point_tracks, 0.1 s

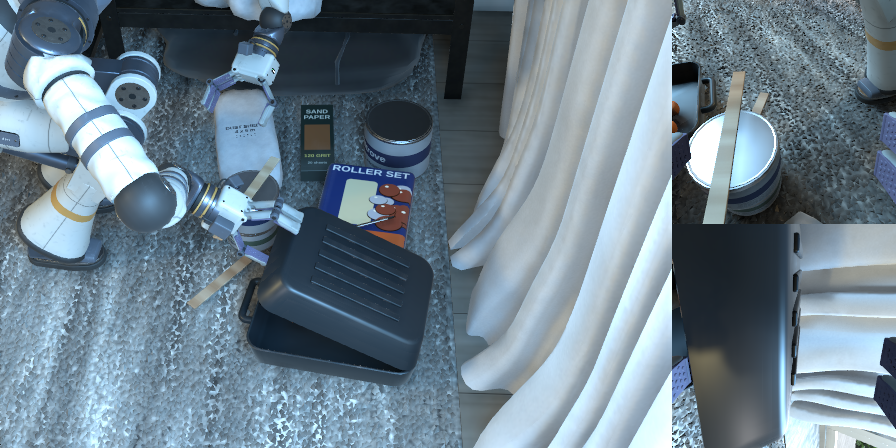R -95 36 1644, 84 47 25, 50 -52 -70, 120. L -213 -223 1881, -37 91 -18, -90 -30 32, 120. Camera 1471, 1 -68 -73
0: (224.8, 211.1, 1.614)
1: (265.5, 261.4, 1.693)
2: (300.6, 222.7, 1.595)
10: (254.7, 65.2, 1.902)
11: (203.8, 107.2, 1.903)
12: (261.9, 124.9, 1.859)

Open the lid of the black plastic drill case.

0: (231.3, 202.0, 1.593)
1: (280.6, 246.5, 1.653)
2: (303.1, 216.4, 1.581)
10: (254.7, 65.0, 1.902)
11: (203.9, 107.1, 1.903)
12: (262.0, 124.8, 1.859)
